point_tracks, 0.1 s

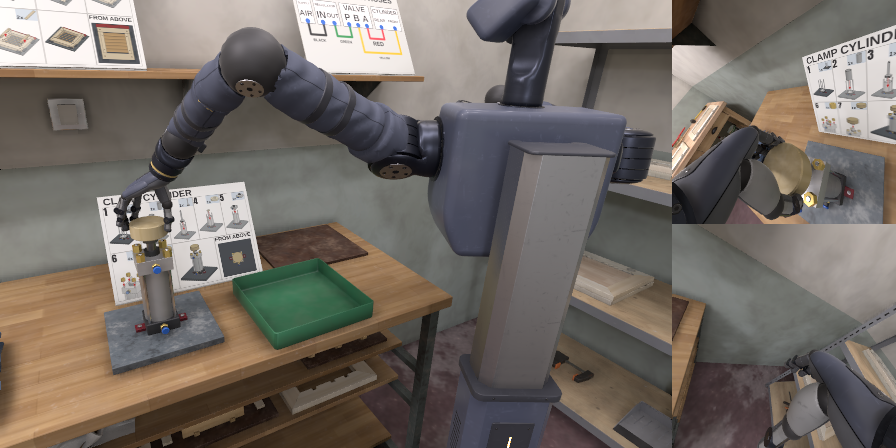R 422 -195 1299, -4 93 37, 5 -37 93, 96, tips 15 -12 123, 21 106 124, 4 106 125, -13 107 122, -28 104 102. L -414 2 944, -1 94 34, 98 8 -17, 76, tips 15 -9 124, 22 -101 126, 4 -100 125, -12 -96 121, -27 -95 107. Camera 647, 4 -93 -37
0: (477.4, 120.6, 1.255)
1: (476.1, 164.5, 1.245)
2: (466.6, 156.0, 1.353)
3: (0.015, -0.012, 0.123)
4: (0.021, 0.106, 0.124)
5: (0.004, 0.106, 0.125)
6: (-0.013, 0.107, 0.122)
7: (-0.028, 0.104, 0.102)
10: (143.5, 171.4, 0.902)
11: (170.6, 225.5, 0.935)
12: (131.9, 222.1, 0.952)
13: (0.015, -0.009, 0.124)
14: (0.022, -0.101, 0.126)
15: (0.004, -0.100, 0.125)
16: (-0.012, -0.096, 0.121)
17: (-0.027, -0.095, 0.107)

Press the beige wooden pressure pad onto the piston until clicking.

0: (477.5, 120.5, 1.255)
1: (476.1, 164.5, 1.245)
2: (466.6, 155.9, 1.353)
10: (143.1, 166.5, 0.898)
11: (174.5, 221.3, 0.929)
12: (127.6, 217.3, 0.949)
13: (0.015, 0.009, 0.123)
14: (0.022, -0.105, 0.125)
15: (0.004, -0.106, 0.125)
16: (-0.012, -0.106, 0.121)
17: (-0.028, -0.104, 0.102)
